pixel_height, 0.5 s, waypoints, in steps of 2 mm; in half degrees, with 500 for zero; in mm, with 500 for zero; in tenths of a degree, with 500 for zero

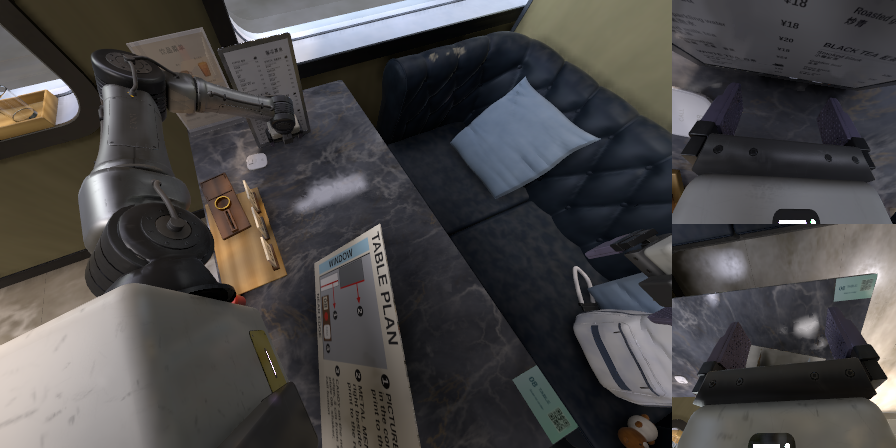R 439 333 61, 21 97 10, 45 0 -89, 94. L -186 619 632, -17 90 40, 92 0 39, 94. Base. Camera 1414, 0 91 41, 100 0 0

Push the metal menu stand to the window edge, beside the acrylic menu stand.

R634279540 L285138391500499500500 B500500500
